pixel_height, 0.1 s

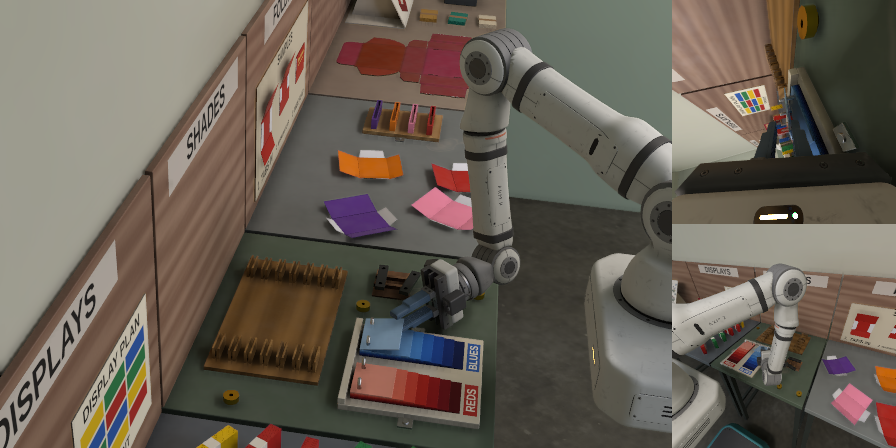R 163 1014 1400, -79 20 -57, 22 98 3, 20. Base. Camera 1067, 3 51 86, 100 -5 0

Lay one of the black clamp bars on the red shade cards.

R403319052500500500499 B500500500
